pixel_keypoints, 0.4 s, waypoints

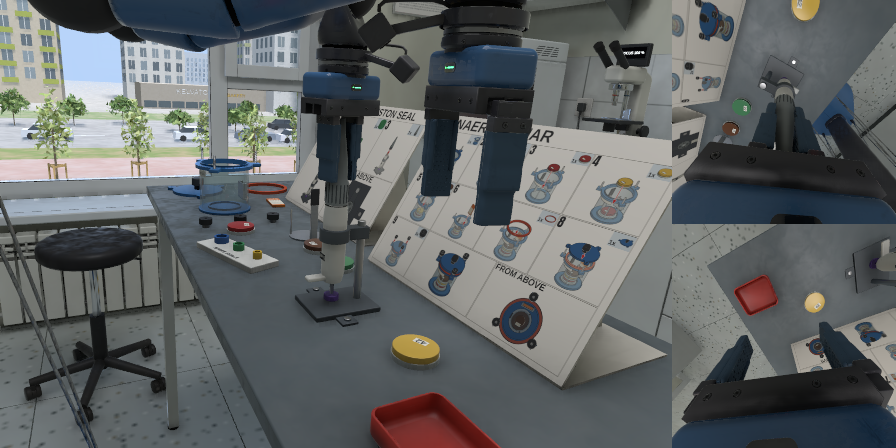R 112 -25 433, -5 96 27, -24 -28 93, 94. L 2 -70 641, -5 96 28, -72 15 -67, 24. Base. Camera 304, 5 -96 -27

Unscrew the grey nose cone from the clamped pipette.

R642245500 L506281499490426486510418512 B500500500
